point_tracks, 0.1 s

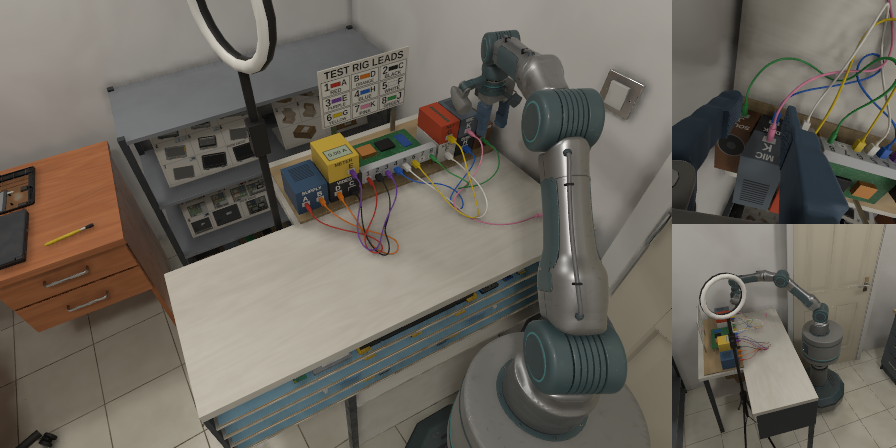R 421 -268 1210, 10 64 76, -90 39 -21, 50. Base. Camera 873, -6 -68 -73
0: (489.6, 92.8, 1.119)
1: (492.1, 125.3, 1.218)
2: (471.9, 133.7, 1.203)
base: (0.000, 0.000, 0.000)

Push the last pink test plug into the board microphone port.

0: (497.7, 96.7, 1.101)
1: (502.2, 130.5, 1.196)
2: (475.8, 136.9, 1.189)
